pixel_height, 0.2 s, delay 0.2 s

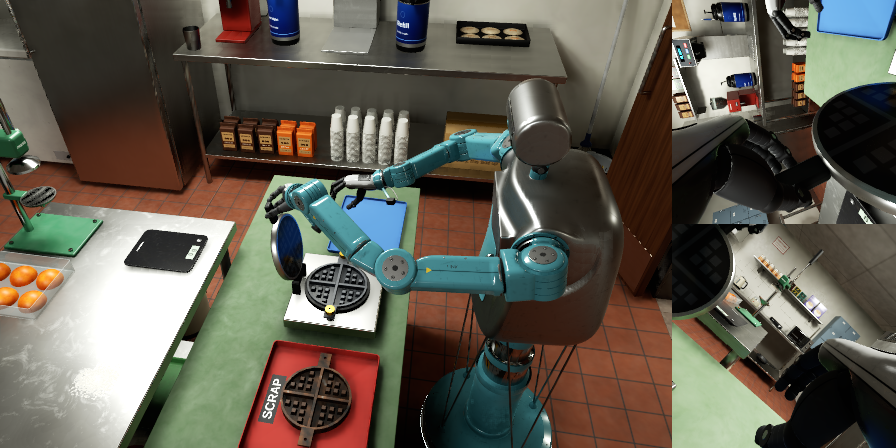R 2 1037 1362, -49 86 9, -85 -50 15, 42, tips 16 18 125, 21 75 126, 4 75 125. L -195 889 1137, -76 64 13, -17 0 -99, 29, tips 20 -29 127, 25 -66 125, 4 -80 125. Base. Camera 1221, -1 64 77, 100 2 0

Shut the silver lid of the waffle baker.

R341201183500500500499t500500500i500500500m500500500 L275208332500501499485t502471491i497518494m500500500 B500500500
